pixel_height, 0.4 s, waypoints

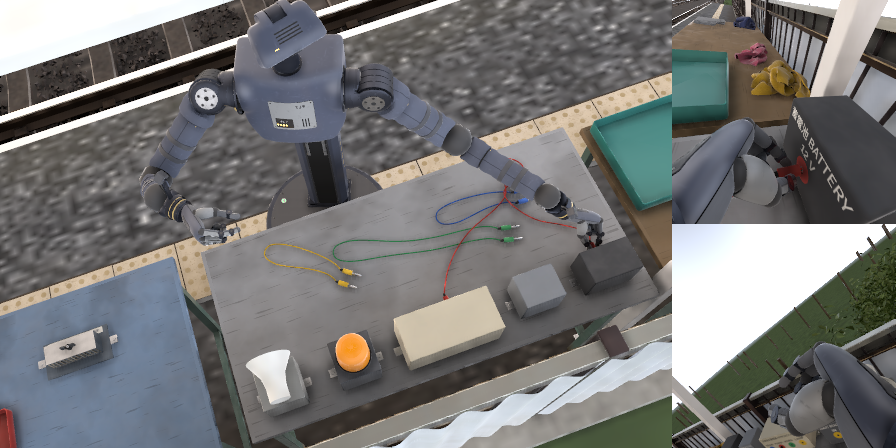R -372 1447 654, 99 12 7, 10 -20 -98, 13, tips 15 27 125, 15 66 125, 6 44 74, -10 40 66, -22 39 60. L 605 1880 737, 23 71 -66, -95 0 -33, 2, tips 14 -35 124, 16 -58 126, 7 -45 63, -10 -43 56, -22 -42 51. Base. Camera 1930, -8 91 40, 100 9 0

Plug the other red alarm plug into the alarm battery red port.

R234224482500500500499t500500500i500500500m500500500r500500501l500500501 L593247048499501500498t506477491i504523490m500500500r500499500l500500500 B500500500
